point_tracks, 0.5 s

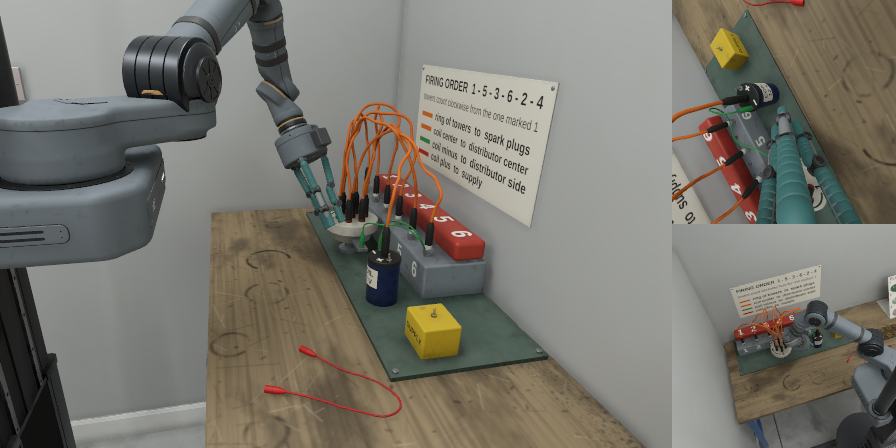R -9 -9 983, 39 92 -1, -88 37 -31, 24. Base. Camera 515, 3 -93 -37
0: (308.9, 166.8, 0.984)
1: (339.9, 215.0, 0.990)
2: (321.8, 222.5, 0.976)
base: (0.000, 0.000, 0.000)

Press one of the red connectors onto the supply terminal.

0: (317.9, 162.4, 0.892)
1: (331.2, 222.8, 0.918)
2: (310.5, 225.0, 0.901)
